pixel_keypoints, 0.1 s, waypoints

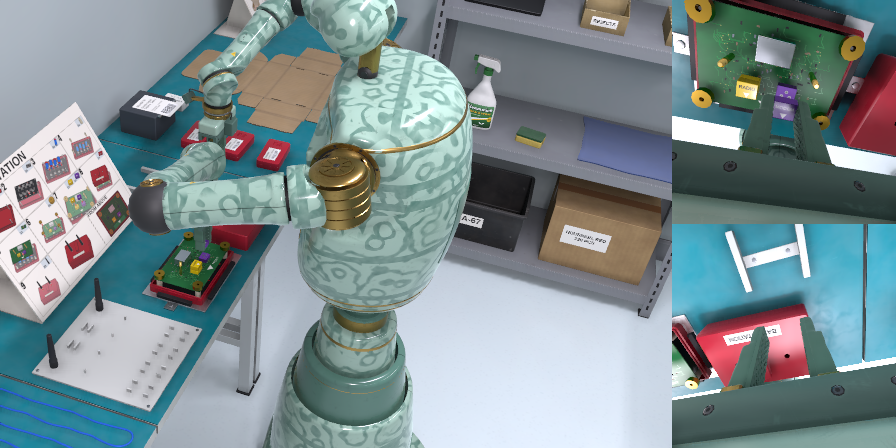R -288 -163 1959, -10 78 62, 30 -57 77, 32. L -290 38 1774, -10 79 61, 29 -56 78, 21. Base. Camera 1226, 10 -79 -61

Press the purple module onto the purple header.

R381334499376406500385389500 L368462504371521502366534506 B500500500
